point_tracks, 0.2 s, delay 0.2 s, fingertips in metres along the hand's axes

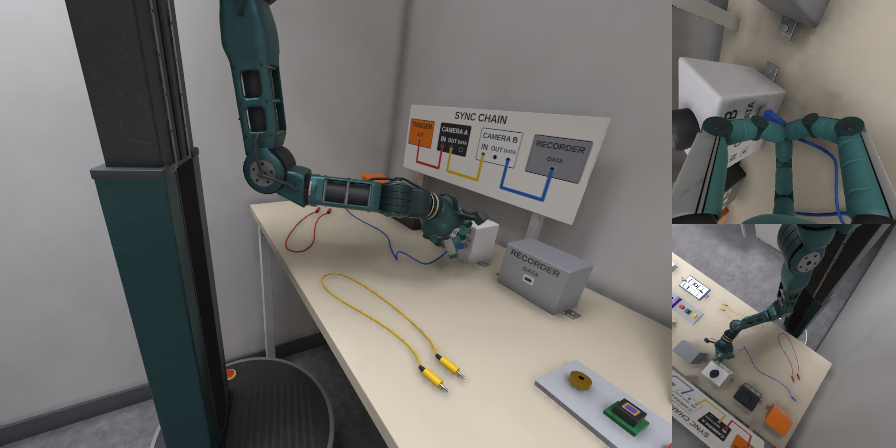R 289 58 754, 49 65 58, -79 61 -1, 2, tips 0 -7 134, 8 5 137, -10 6 137. Base. Camera 377, 4 -92 -38
0: (438.2, 214.2, 0.684)
1: (456.1, 244.0, 0.754)
2: (449.0, 249.5, 0.754)
3 thumb: (0.000, -0.007, 0.134)
4 index: (0.008, 0.005, 0.137)
5 middle: (-0.010, 0.006, 0.137)
base: (0.000, 0.000, 0.000)

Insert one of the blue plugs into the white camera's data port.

0: (438.8, 214.6, 0.688)
1: (456.1, 244.4, 0.758)
2: (449.8, 249.4, 0.758)
3 thumb: (0.000, -0.006, 0.134)
4 index: (0.001, 0.001, 0.131)
5 middle: (-0.003, 0.002, 0.131)
